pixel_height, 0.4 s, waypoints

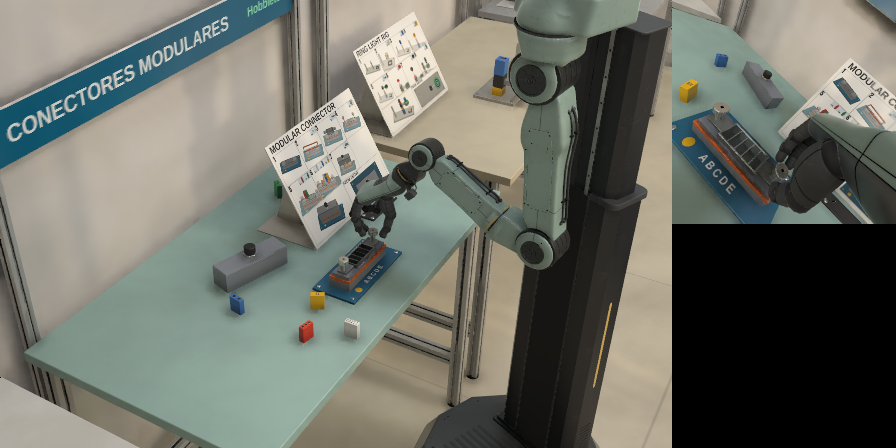R 86 1252 1876, 0 100 0, -95 0 32, 31, tips 20 31 149, 31 81 150, 8 81 150, -13 48 80. Base. Camera 1335, 0 55 84, 100 1 0

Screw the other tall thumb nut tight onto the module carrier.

R373229083500443500499t499501500i500500500r500500500 B500500500
